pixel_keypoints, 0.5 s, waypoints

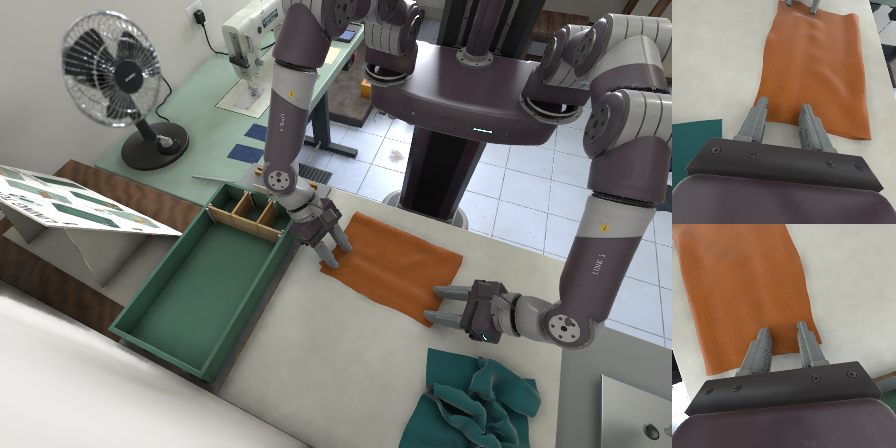R 5 65 716, 48 72 51, -60 69 -41, 38. L 199 157 647, -63 7 77, 48 -75 46, 45. Base. Camera 657, -4 -54 -84

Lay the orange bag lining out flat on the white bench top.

R475455465513504470494536465 L682609453621576463609623457 B500500500
